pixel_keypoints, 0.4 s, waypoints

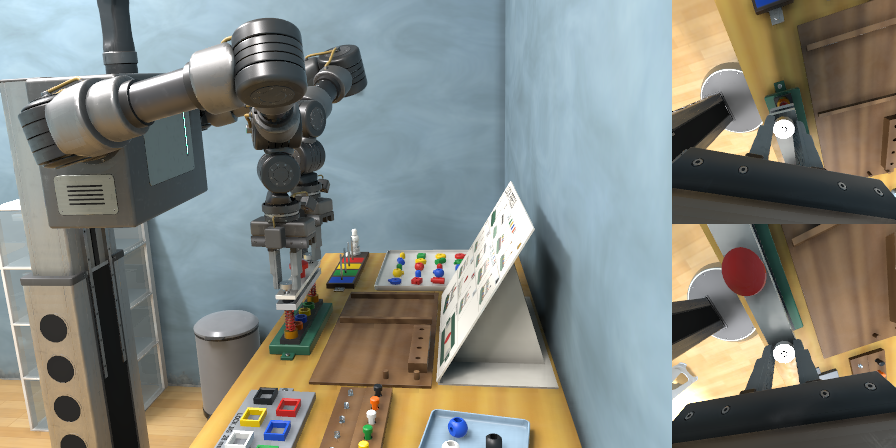R -91 108 1179, 6 97 23, 94 2 -34, 27. L -56 63 1360, 6 97 23, 77 10 -63, 27. Base. Camera 502, -6 -97 -23

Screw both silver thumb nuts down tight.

R446494500449584501451589499 L469460500472544503473540496 B500500500
